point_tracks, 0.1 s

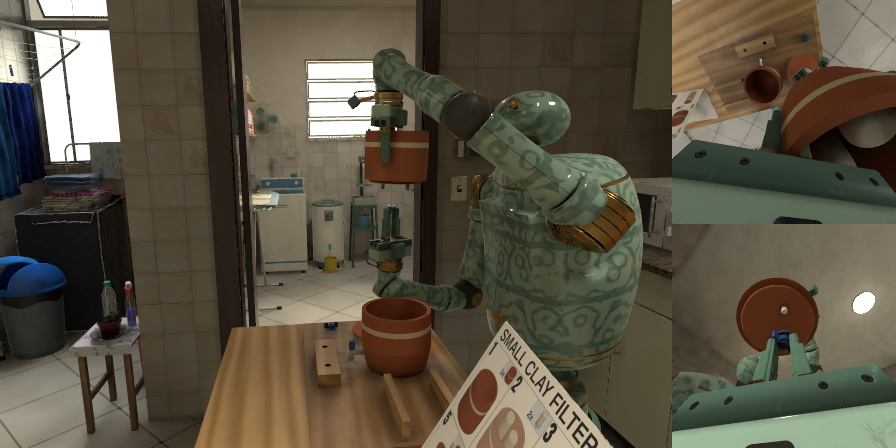R 145 -30 1218, 0 -98 -21, -86 11 -50, 17. L 123 -161 1128, -1 99 15, 41 -13 90, 10. Base. Camera 540, -2 -98 -18
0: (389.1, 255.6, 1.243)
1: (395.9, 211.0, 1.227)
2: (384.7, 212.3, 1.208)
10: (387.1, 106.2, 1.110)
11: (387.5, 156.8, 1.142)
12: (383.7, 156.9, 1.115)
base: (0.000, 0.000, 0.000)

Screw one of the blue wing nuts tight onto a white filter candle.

0: (389.6, 256.0, 1.245)
1: (392.6, 211.5, 1.227)
2: (386.5, 212.3, 1.217)
10: (387.1, 104.0, 1.106)
11: (387.4, 154.7, 1.137)
12: (384.8, 154.9, 1.119)
